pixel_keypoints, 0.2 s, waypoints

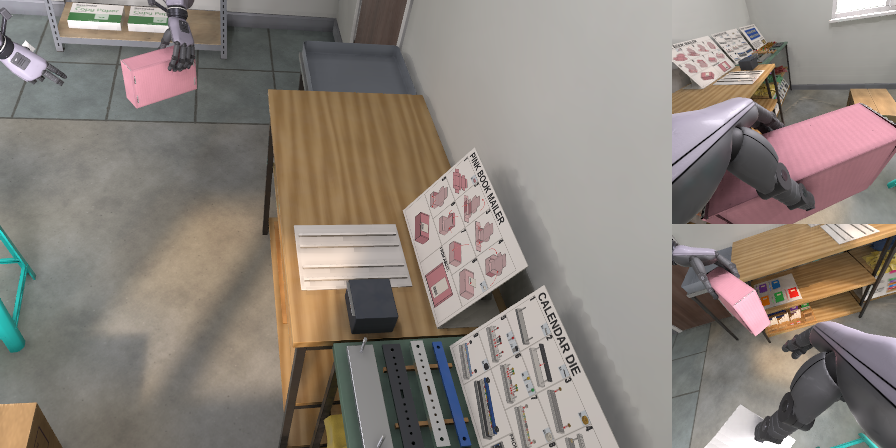R -847 -453 1638, -18 -6 98, 82 53 18, 96, tips 16 -8 123, 26 106 124, 5 106 125, -11 40 66, -27 38 59. L -539 -520 1818, -46 79 41, -62 -61 49, 69, tips 19 3 125, 24 -81 126, 5 -80 126, -14 -80 122, -36 -84 107. Base. Camera 2039, 14 -66 -73

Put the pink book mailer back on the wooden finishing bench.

R194251500t500500500i500499500m500499500r500500499l500500500 L345205500327248498338265502t500471502i499521497m501513497r502507499l490503500 B500500500
